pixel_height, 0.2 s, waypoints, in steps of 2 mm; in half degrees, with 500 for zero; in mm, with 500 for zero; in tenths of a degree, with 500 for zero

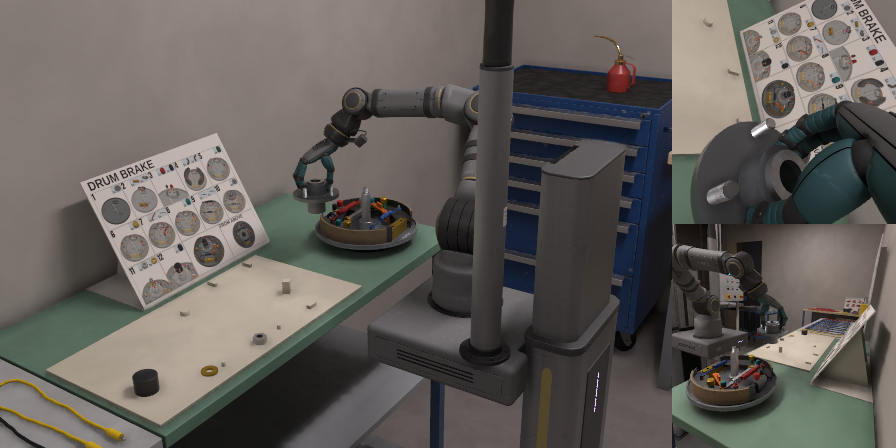R -68 649 1786, -2 100 -1, -99 -2 -14, 41, tips 12 11 105, 20 64 105, 5 66 106. Base. Camera 1689, -1 38 92, 100 3 0

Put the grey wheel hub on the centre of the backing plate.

R332171530500525500485t503536489i498483496m500481494 B500499500
